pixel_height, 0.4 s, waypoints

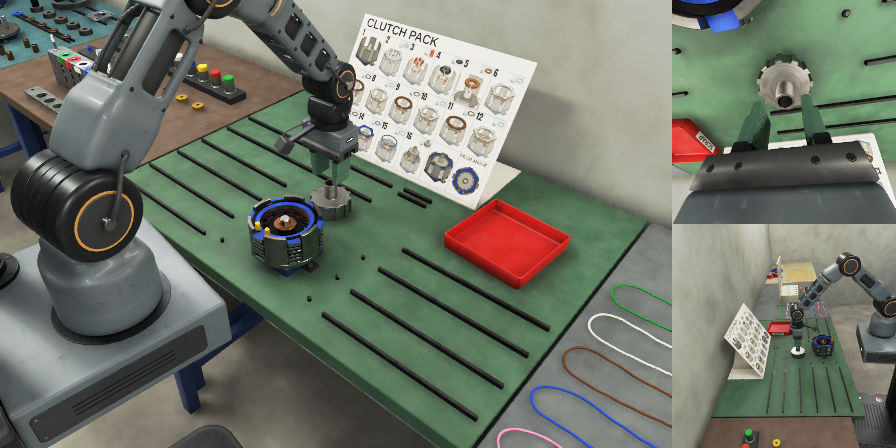R -15 609 933, 0 100 0, -75 0 67, 40. Base. Camera 703, 0 62 78, 100 1 0

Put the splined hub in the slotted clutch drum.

R329188051500500500500 B500500500
